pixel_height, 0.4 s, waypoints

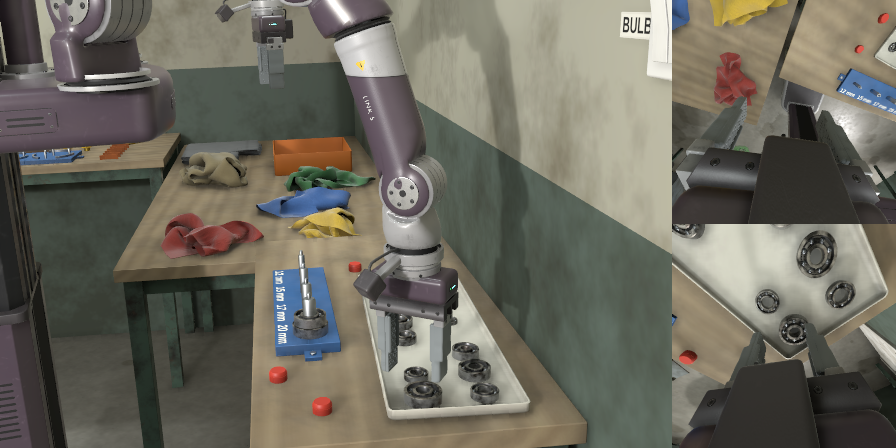R 80 425 838, 0 100 1, 88 1 -48, 55. L -132 139 1509, 0 100 1, 27 0 -96, 94. Base. Camera 473, -1 28 96, 100 4 0

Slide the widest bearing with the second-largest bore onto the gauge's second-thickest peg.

R423373039499496499500 L271079333 B500500500
